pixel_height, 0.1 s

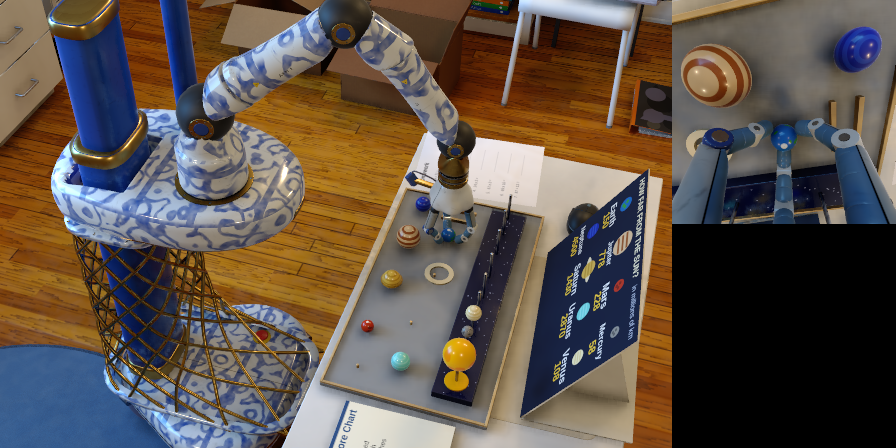R 200 1347 1376, 0 100 1, 86 -1 50, 30, tips 0 -23 147, 20 11 147, -20 11 147. Camera 1378, -2 69 72, 100 3 0

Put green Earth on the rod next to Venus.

R448233031500500500482t500505500i495497500m505497500
